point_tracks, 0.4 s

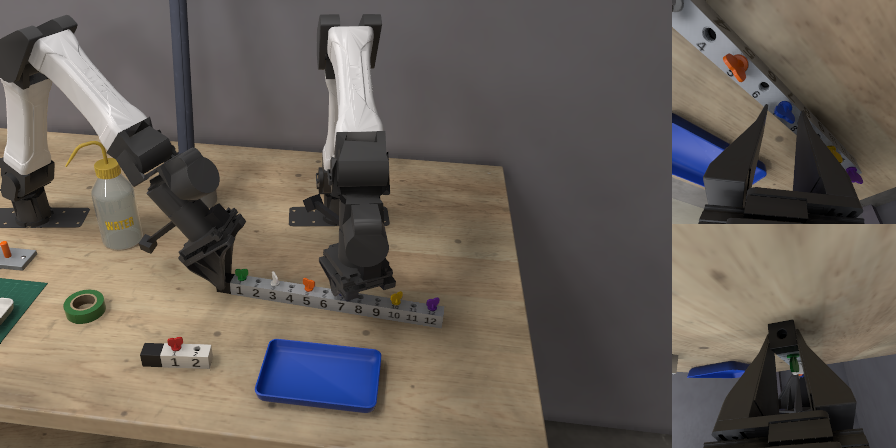R -194 93 1077, 59 73 34, 22 -55 81, 25. L 13 101 1029, -1 83 56, 91 -22 34, 32. Camera 710, 1 -82 -57
0: (172.8, 226.3, 1.036)
1: (215.8, 286.5, 1.059)
2: (225.3, 270.1, 1.095)
10: (344.6, 223.8, 0.962)
11: (357.6, 281.3, 1.038)
12: (328.1, 289.4, 1.020)

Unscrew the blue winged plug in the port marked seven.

0: (172.9, 226.3, 1.036)
1: (217.0, 284.5, 1.063)
2: (224.4, 271.9, 1.091)
10: (343.4, 223.7, 0.961)
11: (356.4, 290.2, 1.019)
12: (327.5, 280.2, 1.038)
